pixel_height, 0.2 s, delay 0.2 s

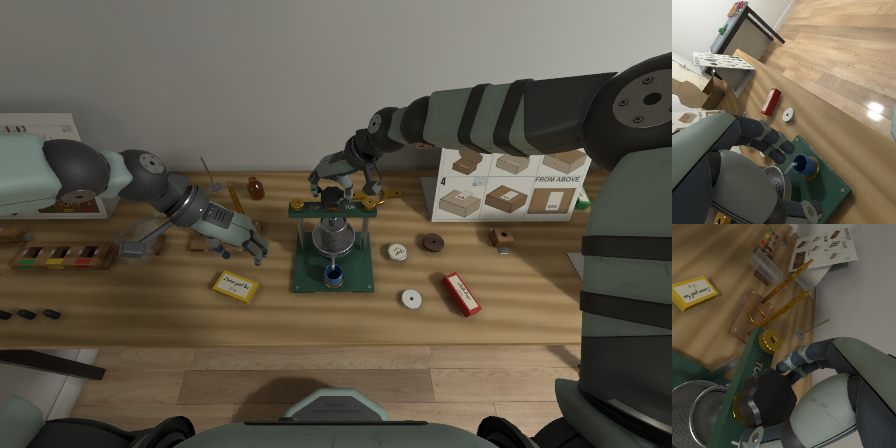R -7 455 406, 1 100 0, -95 1 32, 55, tips 13 6 105, 20 75 106, 5 73 105, -8 34 55. L -169 444 249, 0 100 0, -100 0 10, 46, tips 12 -10 104, 20 -68 105, 5 -69 105, -8 -34 55. Base. Head 0 54. Camera 694, 0 81 59, 100 0 0

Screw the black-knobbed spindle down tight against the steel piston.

R332194238500402501504t500498499i499501500m500502500r500500500 L241255250500500500499t500500500i500500500m500501500r500500500 B500500500 E500499
